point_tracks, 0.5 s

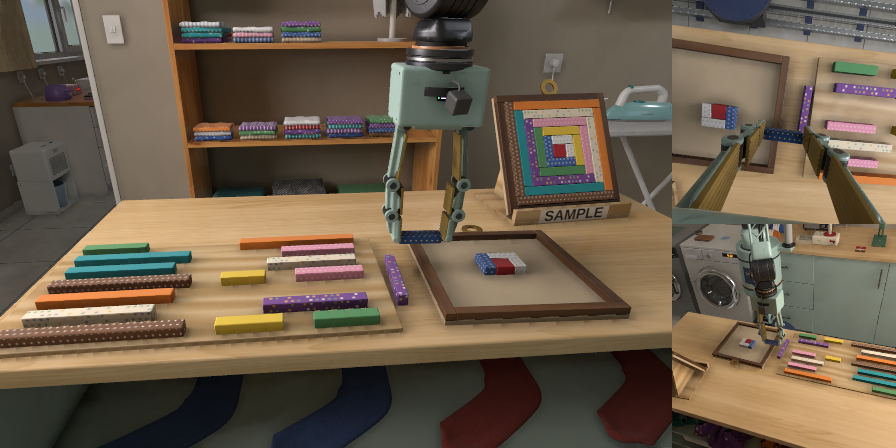R 136 1 697, -2 91 41, -100 1 -6, 68. Base. Camera 371, 0 -92 -40
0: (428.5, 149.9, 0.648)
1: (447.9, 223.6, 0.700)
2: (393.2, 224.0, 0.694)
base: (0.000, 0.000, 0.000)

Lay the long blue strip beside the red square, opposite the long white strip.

0: (517.7, 165.7, 0.623)
1: (530.9, 240.9, 0.673)
2: (479.3, 242.3, 0.669)
